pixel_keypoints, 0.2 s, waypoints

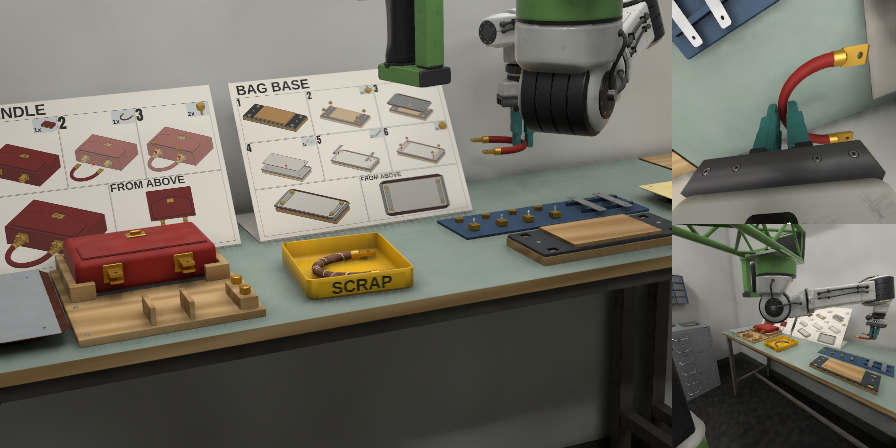R 371 -166 2169, 4 96 28, -99 7 -9, 14. Base. Camera 563, -4 -96 -28

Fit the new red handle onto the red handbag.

R688280494693369494680371494 B500500500
